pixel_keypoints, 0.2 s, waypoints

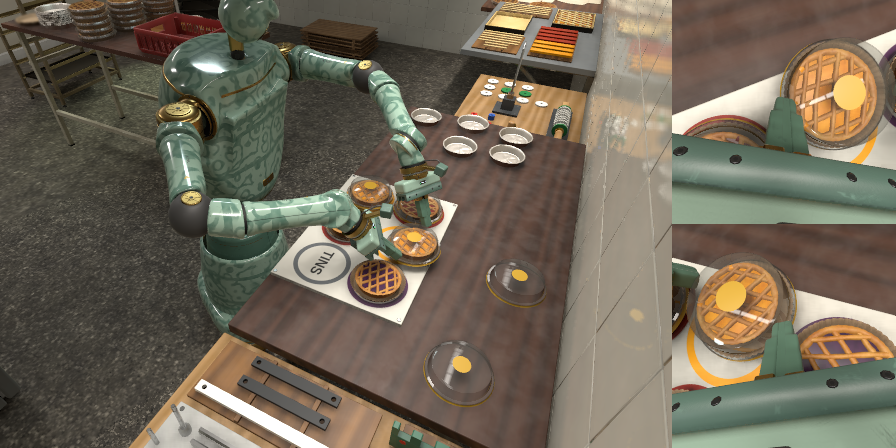R 143 71 1027, 71 50 50, 6 66 -75, 0. L 234 -5 1110, 26 94 21, -87 32 -37, 0. Base. Camera 790, 0 -75 -66

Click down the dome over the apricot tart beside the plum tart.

R525508506558539506559548506 L577433502582501501591497503 B500500500
